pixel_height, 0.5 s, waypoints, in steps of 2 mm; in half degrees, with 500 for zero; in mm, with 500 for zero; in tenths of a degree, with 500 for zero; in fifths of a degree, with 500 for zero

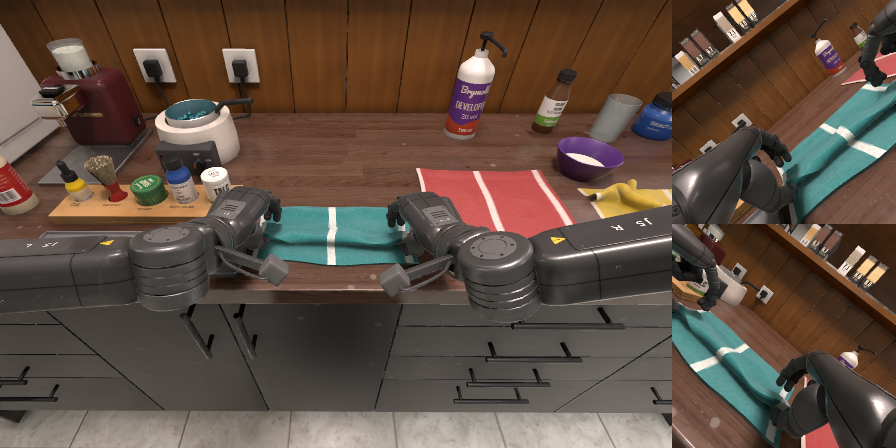R 109 386 374, -10 88 47, -21 -48 85, 29, tips 15 25 124, 24 69 125, 6 69 125, -10 40 66, -21 39 59. L -116 385 386, 10 88 47, -20 48 -85, 29, tips 15 -25 124, 24 -69 125, 6 -69 125, -10 -40 66, -22 -39 60. Base. Head 0 39. Camera 1332, 0 70 72, 100 0 0

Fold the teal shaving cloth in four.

R395213483443469475501t500499500r500500500l501500500 L272209483442530525501t500500500i500500500m500500500r500500500l500500500 B500500500
